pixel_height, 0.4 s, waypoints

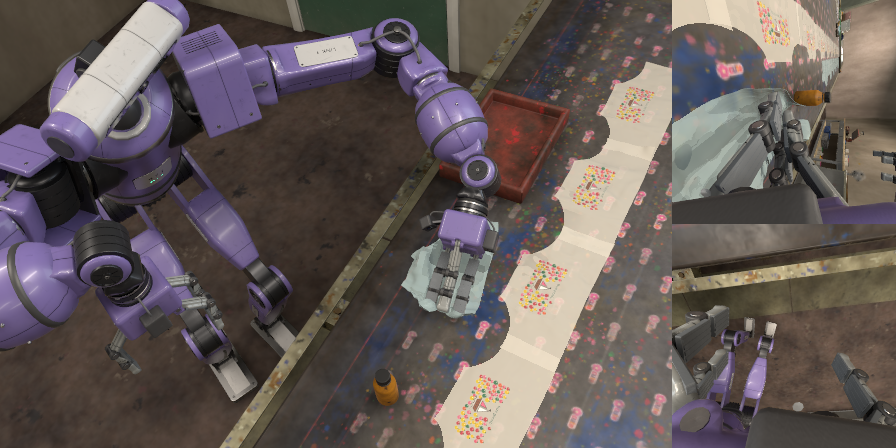R -409 865 471, 0 100 0, -79 0 -62, 128. L 28 1032 595, -37 41 -84, -17 -91 -37, 0. Camera 1086, -13 78 61, 99 17 0

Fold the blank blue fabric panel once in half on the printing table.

R173340221500500500501 L444299057499500501503
